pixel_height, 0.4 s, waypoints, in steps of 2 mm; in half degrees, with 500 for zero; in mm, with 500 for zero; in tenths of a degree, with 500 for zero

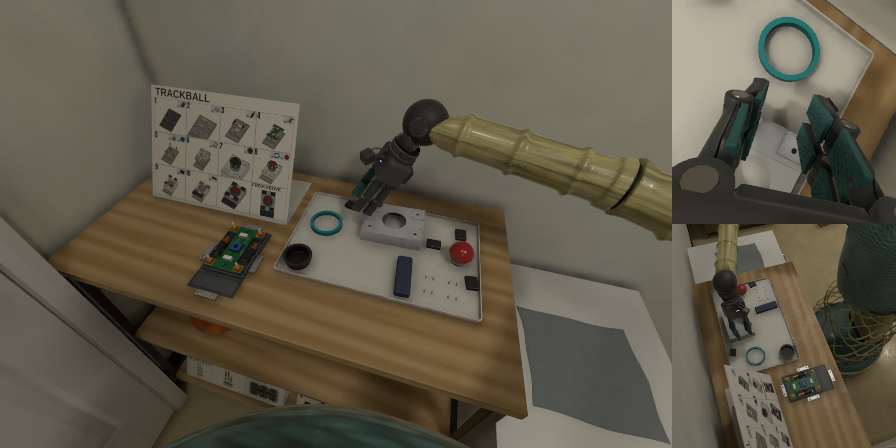R 69 486 578, -45 89 7, 3 -6 100, 40. Base. Camera 1375, 0 70 71, 100 0 0

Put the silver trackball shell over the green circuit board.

R396193443495526509500 B500500500
